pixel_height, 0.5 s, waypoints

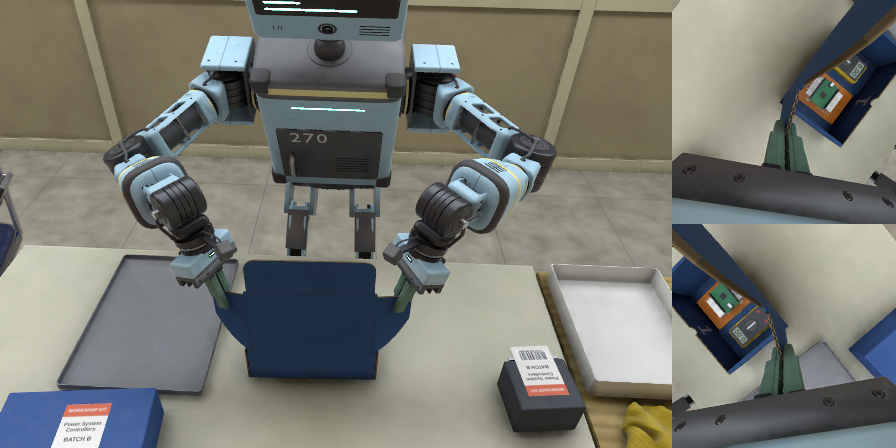R -195 728 696, 28 95 -14, -48 1 -88, 2. L 124 727 689, -29 95 -11, -40 -2 92, 2. Base. Camera 934, 1 62 79, 100 -1 0

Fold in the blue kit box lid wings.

R236290207500567501498 L387294206501433498498 B500500500
